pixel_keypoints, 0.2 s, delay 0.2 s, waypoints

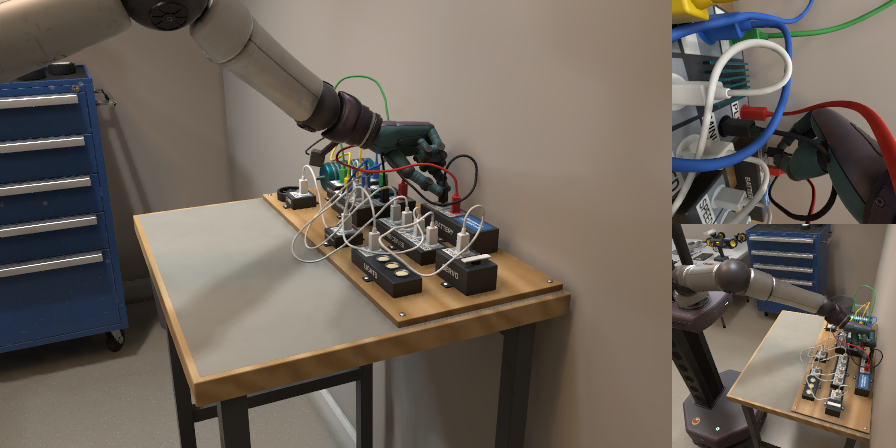R 166 -60 1011, 63 76 -19, 66 -39 65, 0, tips 14 37 124, 16 58 126, 7 45 62, -10 43 56, -22 42 51. Base. Camera 1190, -2 -94 -34

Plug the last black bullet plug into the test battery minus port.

R551375499597458503604451503t505523490i505476489m500500500r500500500l500500500 B500500500
